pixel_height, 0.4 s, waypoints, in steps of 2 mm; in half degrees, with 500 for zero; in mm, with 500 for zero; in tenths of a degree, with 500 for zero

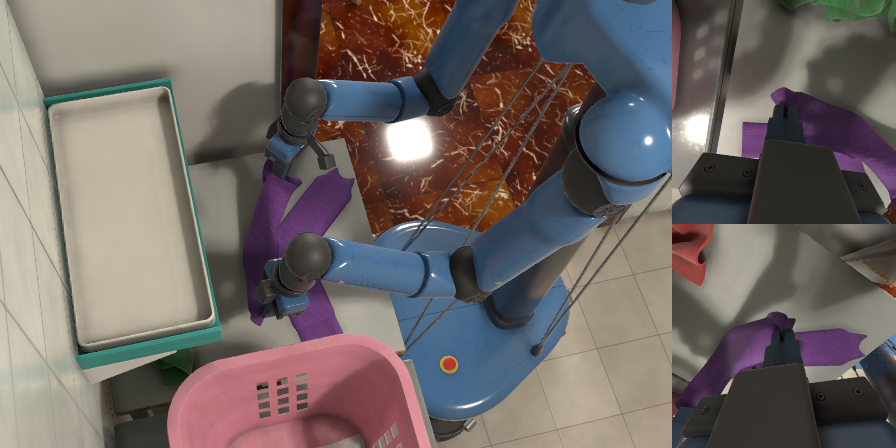R -8 1554 882, -18 98 -9, 56 18 81, 4. L -22 1551 589, -28 96 -5, -34 -5 94, 4. Base. Camera 2514, 6 90 44, 100 -6 0

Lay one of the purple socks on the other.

R315177462503497492496 L306314464500497499497 B500500500
